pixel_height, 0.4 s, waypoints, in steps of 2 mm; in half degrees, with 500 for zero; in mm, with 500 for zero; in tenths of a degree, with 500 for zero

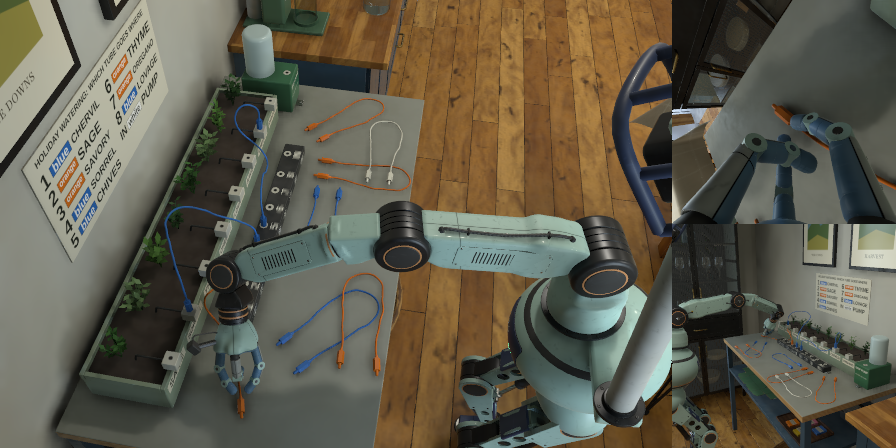R -191 1214 559, 5 78 -63, -6 63 78, 25, tips 0 26 109, 15 9 147, -15 9 146. Base. Camera 2072, 0 77 64, 100 -1 0

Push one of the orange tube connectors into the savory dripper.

R239394426502496500499t500500499i500500499m500500500 B500500500
